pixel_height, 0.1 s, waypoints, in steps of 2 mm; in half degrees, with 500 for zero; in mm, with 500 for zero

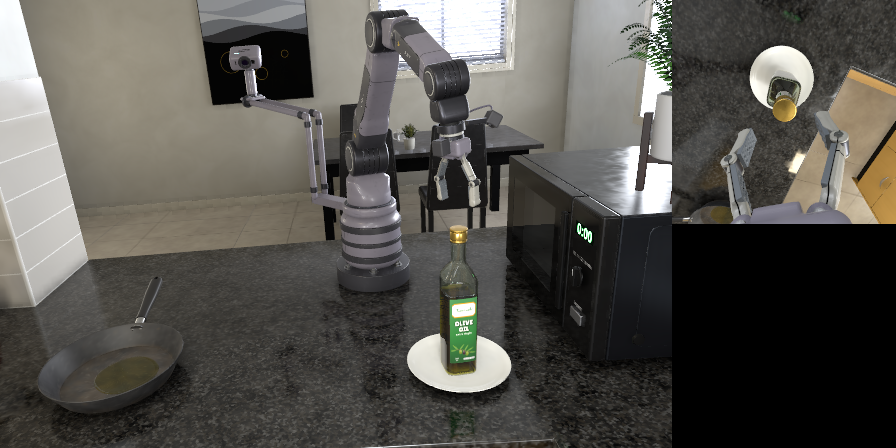R 193 265 859, 10 99 2, 57 -4 -82, 60. Camera 1522, -3 33 94, 100 8 0

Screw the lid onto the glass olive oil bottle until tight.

R458193630496497510500
